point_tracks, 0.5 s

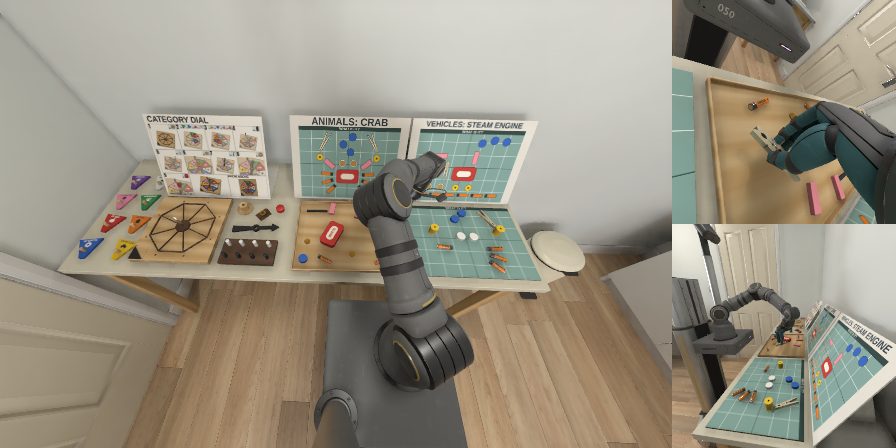R 195 3 749, 0 56 83, -78 52 -35, 9, tips 13 28 104, 17 50 106, 3 51 105. Base. Camera 701, 0 -56 -83
0: (402.1, 200.7, 0.650)
1: (396.2, 221.5, 0.754)
2: (390.1, 226.1, 0.744)
3: (0.013, 0.028, 0.104)
4: (0.017, 0.050, 0.106)
5: (0.003, 0.051, 0.105)
base: (0.000, 0.000, 0.000)

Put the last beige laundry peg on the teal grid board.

0: (427.6, 191.7, 0.669)
1: (418.3, 214.9, 0.770)
2: (412.6, 215.4, 0.768)
3: (0.015, 0.044, 0.099)
4: (0.017, 0.041, 0.102)
5: (0.004, 0.046, 0.103)
